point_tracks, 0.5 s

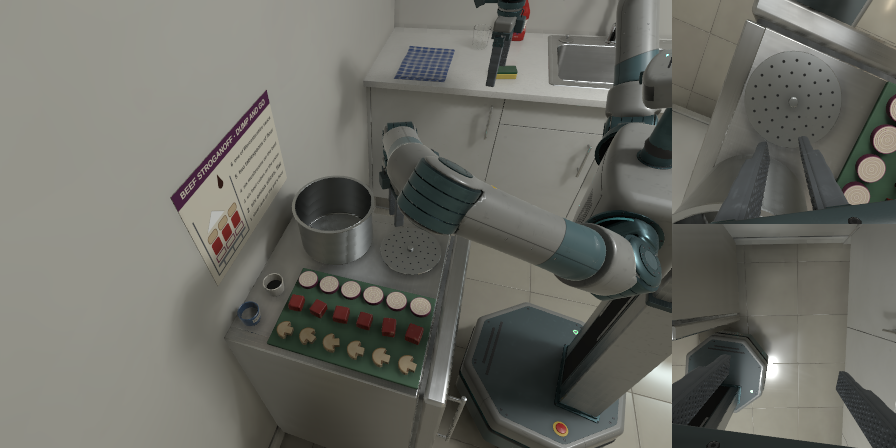R 486 -462 1196, 9 68 72, 48 -67 57, 128. L 167 -21 1095, 8 68 72, 20 70 -68, 36. Base. Camera 939, -9 -68 -73
0: (504.3, 29.5, 1.109)
1: (489.2, 81.9, 1.154)
2: (501.2, 60.1, 1.239)
10: (396.6, 182.5, 1.008)
11: (398.4, 222.3, 1.076)
12: (392.2, 208.5, 1.114)
base: (0.000, 0.000, 0.000)

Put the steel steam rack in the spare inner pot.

0: (504.2, 29.5, 1.110)
1: (489.1, 81.9, 1.155)
2: (501.1, 60.0, 1.239)
10: (413.0, 207.9, 1.047)
11: (415.9, 244.1, 1.116)
12: (405.5, 231.2, 1.152)
